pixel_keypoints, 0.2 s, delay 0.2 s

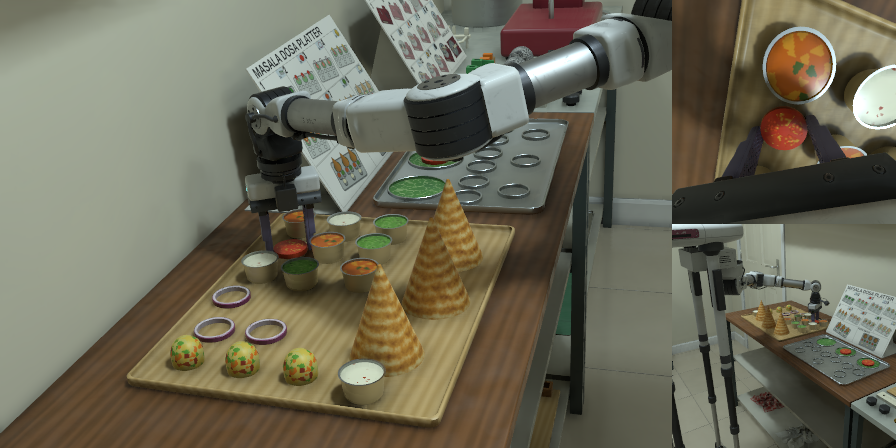R -74 33 1441, 9 91 41, 98 -16 14, 56. Base. Camera 631, -10 -91 -41

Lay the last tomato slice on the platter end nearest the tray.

R444408494431518494474507494 B500500500
